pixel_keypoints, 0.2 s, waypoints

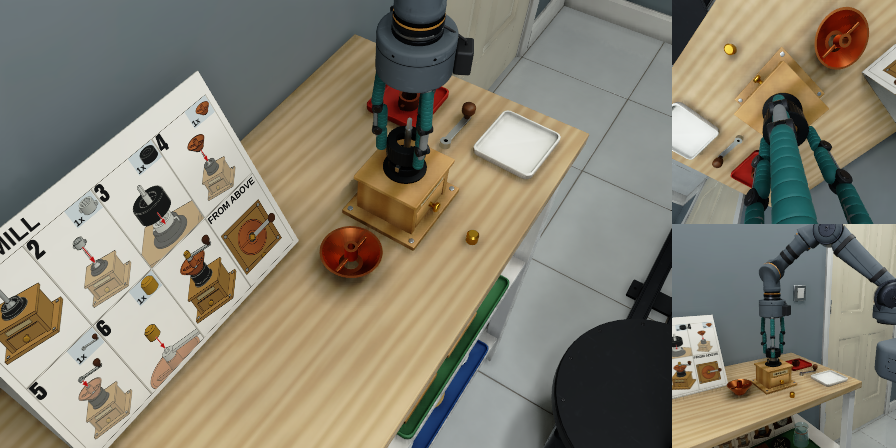R 103 -118 1000, 2 60 80, -61 64 -47, 57. Camera 864, -1 -61 -80

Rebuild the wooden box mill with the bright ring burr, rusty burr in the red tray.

R575282502582358499556398504
